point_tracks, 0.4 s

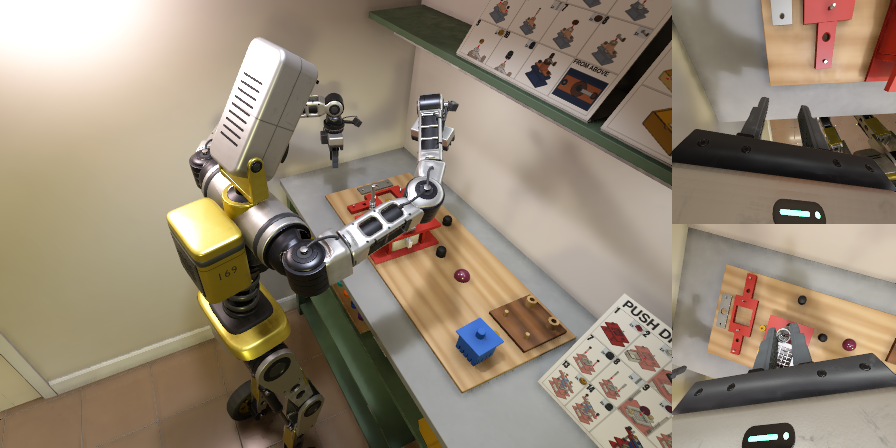R 293 -207 1241, 25 45 86, 81 39 -44, 18. L -7 -223 1464, 0 75 66, 15 65 -74, 42. Base. Camera 987, 0 -75 -66
0: (431.1, 127.7, 1.138)
1: (427.3, 151.7, 1.249)
2: (438.9, 155.8, 1.233)
10: (333.1, 129.0, 1.385)
11: (334.3, 164.5, 1.441)
12: (331.8, 155.0, 1.487)
base: (0.000, 0.000, 0.000)

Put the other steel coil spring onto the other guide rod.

0: (428.9, 140.6, 1.165)
1: (428.0, 164.0, 1.272)
2: (434.0, 166.2, 1.263)
10: (333.0, 129.0, 1.384)
11: (334.3, 164.5, 1.440)
12: (331.8, 155.0, 1.486)
